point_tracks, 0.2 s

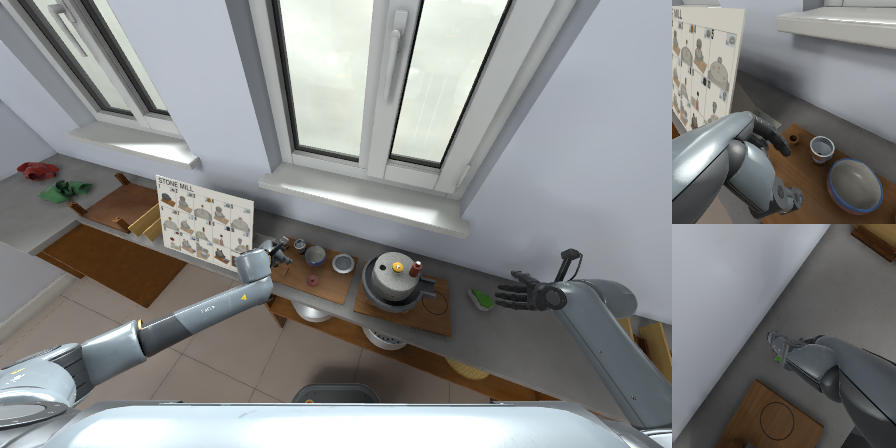R 456 175 641, -64 -1 77, 68 46 57, 9, tips 71 87 86, 30 109 119, 6 116 126, -18 110 120. L -178 111 779, 45 38 81, 65 48 -59, 26, tips 16 -17 124, 26 -75 125, 6 -44 75, -13 -40 66. Base. Head 0 50. Camera 783, 0 -64 -77
0: (552.2, 294.6, 0.549)
1: (492.8, 282.4, 0.633)
2: (495.6, 285.5, 0.649)
3: (0.071, 0.087, 0.086)
4: (0.030, 0.109, 0.119)
5: (0.006, 0.116, 0.126)
6: (-0.018, 0.110, 0.120)
10: (258.6, 244.6, 0.682)
11: (287.2, 258.7, 0.765)
12: (280.4, 251.3, 0.792)
13: (0.016, -0.017, 0.124)
14: (0.026, -0.075, 0.125)
15: (0.006, -0.044, 0.075)
16: (-0.013, -0.040, 0.066)
base: (0.000, 0.000, 0.000)
head: (0.002, 0.873)

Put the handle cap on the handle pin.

0: (552.2, 294.7, 0.549)
1: (492.7, 282.4, 0.633)
2: (495.6, 285.6, 0.650)
4: (0.029, 0.109, 0.119)
10: (249.9, 247.7, 0.697)
11: (277.9, 259.4, 0.787)
12: (270.1, 253.0, 0.811)
14: (0.026, -0.076, 0.125)
15: (0.006, -0.044, 0.074)
head: (0.005, 0.872)
